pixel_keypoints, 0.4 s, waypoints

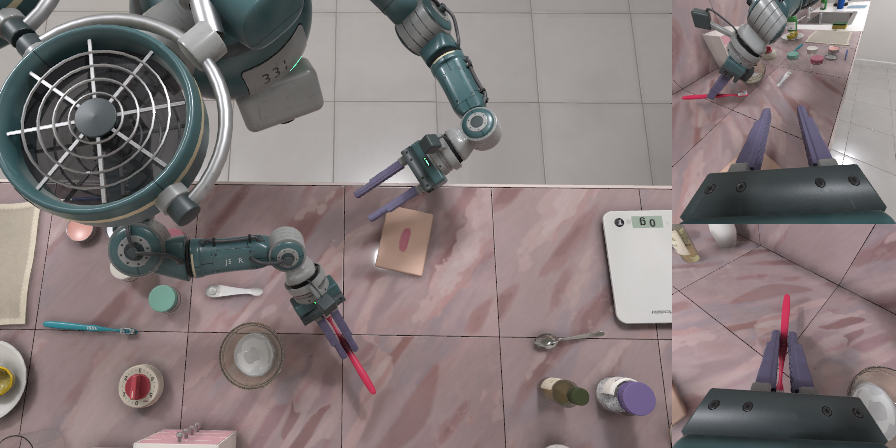R 19 221 916, 43 79 43, -85 52 -12, 12. L 57 -36 913, -80 53 29, -48 -85 21, 38. Camera 1012, -2 -23 -97

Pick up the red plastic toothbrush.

R454604502508641504501660502 L588412500
